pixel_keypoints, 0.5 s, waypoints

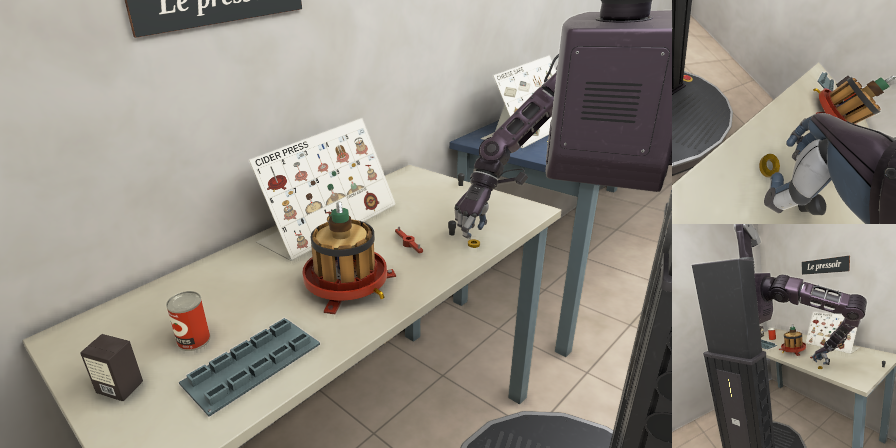R 335 25 1272, 7 88 47, -69 38 -62, 25, tips 13 14 90, 13 66 91, 5 37 62, -8 34 56, -18 32 50. Base. Camera 670, -8 -88 -47

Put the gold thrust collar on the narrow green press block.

R638465512641525513629538510t501499500i500500500m500499501r499500500l500500500 B500500500
